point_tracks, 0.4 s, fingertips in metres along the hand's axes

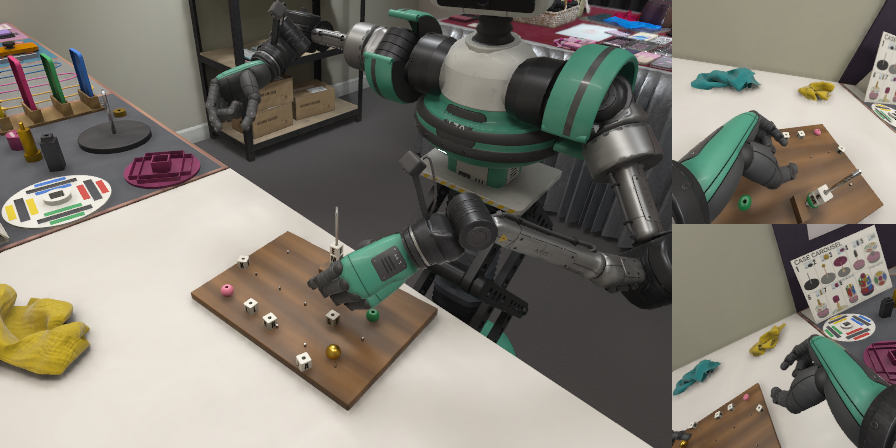R -181 -174 850, 5 94 -35, -100 3 -7, 18, tips 15 24 124, 15 70 125, 7 43 75, -10 40 66, -21 39 60. L -15 74 716, -57 24 79, 67 -42 61, 18, tips 15 -23 124, 15 -70 126, 7 -43 74, -10 -40 66, -21 -39 60. Camera 557, 0 -82 -57
0: (232.2, 65.6, 0.892)
1: (241.8, 122.4, 0.852)
2: (219.9, 122.8, 0.849)
3 thumb: (0.015, 0.024, 0.124)
4 index: (0.015, 0.070, 0.125)
5 middle: (0.007, 0.043, 0.075)
6 ring: (-0.010, 0.040, 0.066)
7 little: (-0.021, 0.039, 0.060)
10: (377.4, 258.5, 0.621)
11: (333.8, 267.4, 0.727)
12: (316.0, 279.9, 0.704)
13 thumb: (0.015, -0.023, 0.124)
14 index: (0.015, -0.070, 0.126)
15 middle: (0.007, -0.043, 0.074)
16 ring: (-0.010, -0.040, 0.066)
17 little: (-0.021, -0.039, 0.060)

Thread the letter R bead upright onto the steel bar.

0: (231.7, 65.8, 0.892)
1: (241.5, 122.6, 0.852)
2: (219.3, 123.0, 0.849)
4 index: (0.015, 0.069, 0.125)
6 ring: (-0.010, 0.040, 0.065)
10: (320.5, 296.7, 0.595)
11: (293.2, 303.1, 0.705)
12: (271.6, 315.4, 0.685)
15 middle: (0.007, -0.043, 0.075)
16 ring: (-0.010, -0.041, 0.066)
